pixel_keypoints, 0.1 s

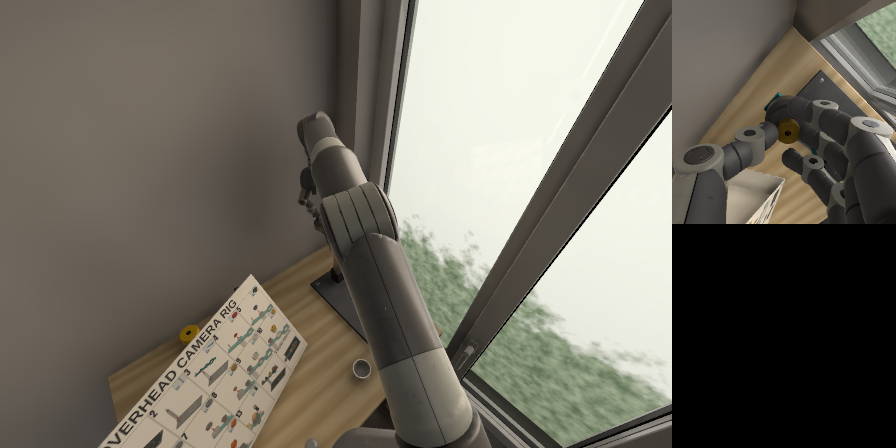R -51 -38 902, 0 73 69, 98 12 -13, 20, tips 0 -18 175, 30 12 176, 0 25 179, -30 9 176. Base. Camera 831, 0 -76 -65

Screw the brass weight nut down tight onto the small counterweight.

R482435507481479507487483499t500503499i500501500m500487496r500503501 B500500500
